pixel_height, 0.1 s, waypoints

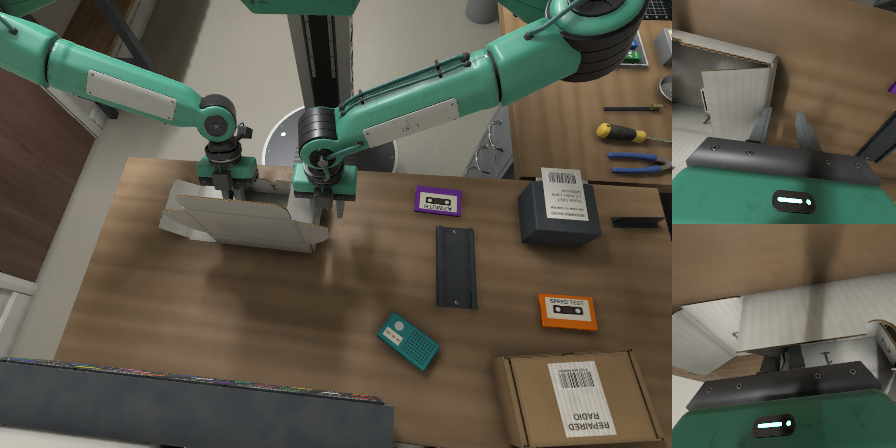R -256 723 345, -3 86 -50, 100 -1 -8, 11. L -51 676 317, -2 99 -12, 100 1 -9, 36. Base. Camera 752, -5 92 39, 100 5 0

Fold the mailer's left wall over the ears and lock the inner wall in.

R237211028499503502489 L325214055482501501502 B500500500
